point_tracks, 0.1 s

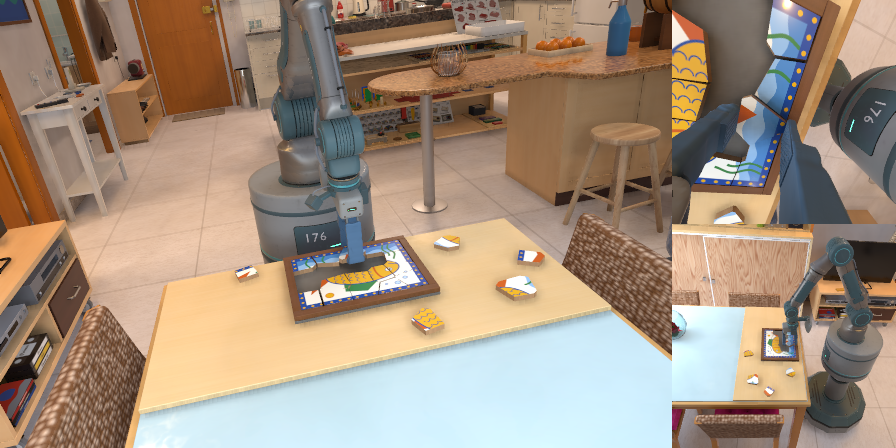R 28 39 1063, 8 81 59, -21 -56 80, 54. Base. Camera 1295, -11 -89 -43
0: (344.1, 194.3, 0.992)
1: (351.9, 251.3, 1.033)
2: (343.9, 231.0, 1.092)
base: (0.000, 0.000, 0.000)

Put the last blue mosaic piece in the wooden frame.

0: (344.3, 196.3, 0.995)
1: (351.8, 252.5, 1.038)
2: (344.3, 233.4, 1.094)
